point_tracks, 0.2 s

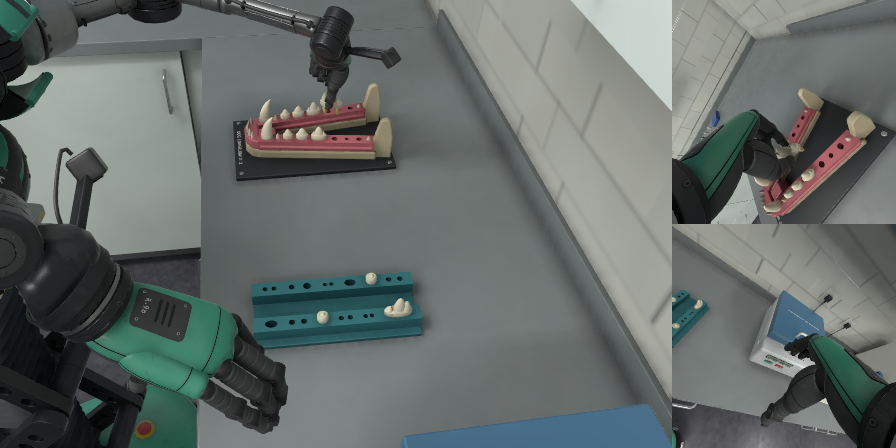R -113 139 530, -3 70 71, 100 5 -1, 96, tips 15 -12 123, 21 106 124, 4 106 125, -13 107 122, -28 104 102. L -10 -241 1186, -19 67 72, -17 70 -69, 4, tips 15 -34 124, 16 -62 125, 7 -44 67, -10 -42 59, -22 -41 53. Camera 800, 3 -70 -71
0: (183.4, 297.8, 0.445)
1: (137.0, 380.4, 0.531)
2: (271.1, 387.0, 0.530)
3: (0.015, -0.012, 0.123)
4: (0.021, 0.106, 0.124)
5: (0.004, 0.106, 0.125)
6: (-0.013, 0.107, 0.122)
7: (-0.028, 0.104, 0.102)
10: (342.2, 43.4, 1.099)
11: (328.5, 101.5, 1.177)
12: (330.8, 94.5, 1.194)
13: (0.015, -0.034, 0.124)
14: (0.016, -0.062, 0.125)
15: (0.007, -0.044, 0.067)
16: (-0.010, -0.042, 0.059)
17: (-0.022, -0.041, 0.053)

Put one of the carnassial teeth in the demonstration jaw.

0: (183.6, 298.2, 0.445)
1: (137.2, 380.6, 0.531)
2: (271.2, 387.4, 0.530)
10: (343.9, 38.1, 1.119)
11: (331.2, 96.0, 1.196)
12: (331.3, 90.3, 1.210)
13: (0.015, -0.039, 0.123)
14: (0.016, -0.056, 0.124)
16: (-0.011, -0.042, 0.059)
